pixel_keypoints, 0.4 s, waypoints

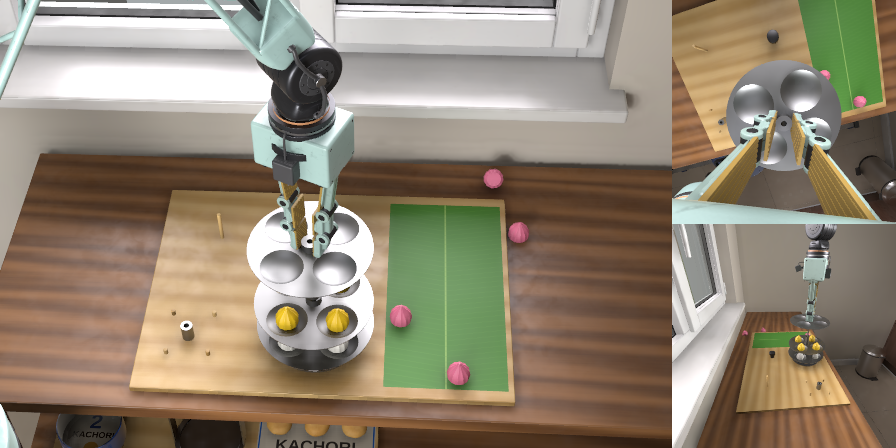R -39 17 1651, 2 67 75, 89 33 -32, 25. Base. Camera 1509, -2 -67 -75

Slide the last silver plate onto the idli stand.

R470450512464525510484537512 B500500500
